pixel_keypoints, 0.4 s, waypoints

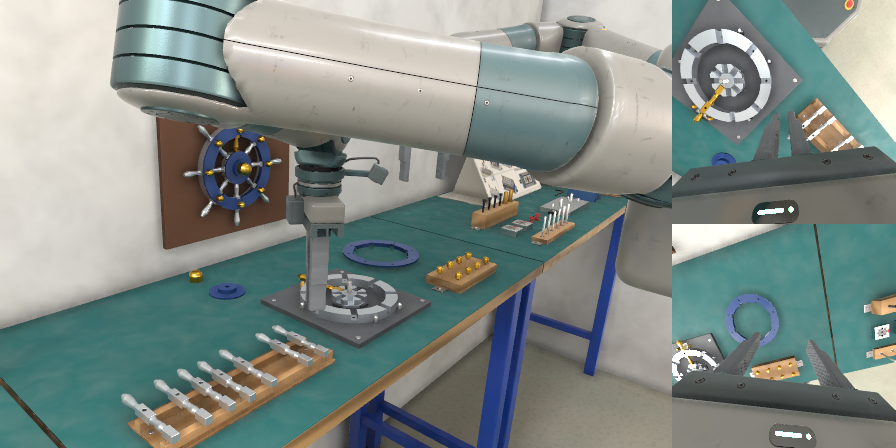R 194 -111 1178, -5 96 29, 90 -8 42, 87. L -31 113 797, -4 96 29, 22 29 -93, 16. Base. Camera 1186, 4 -96 -29

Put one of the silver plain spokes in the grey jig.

R590344501565427500604423501 L476511443468638446480623445 B500500500
